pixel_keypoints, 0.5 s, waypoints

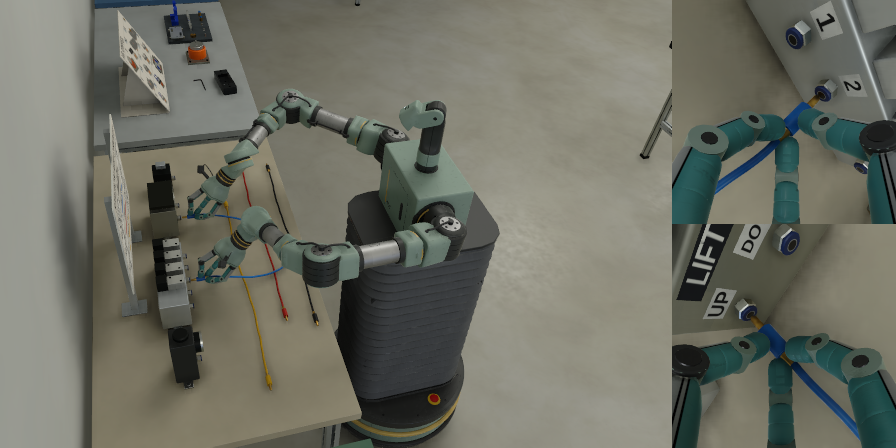R -450 -33 1999, -63 70 34, 70 32 64, 11, tips 0 -20 147, 11 4 145, -8 2 144. L -375 152 1806, -66 66 36, -70 -36 -61, 11, tips 0 20 146, 9 -3 144, -10 -3 144. Base. Camera 1400, 6 -74 -67

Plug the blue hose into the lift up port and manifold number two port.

R377444497353482499359485495i490499496m510498495 L390537496364575498369578495i489502494m509501496 B500500500
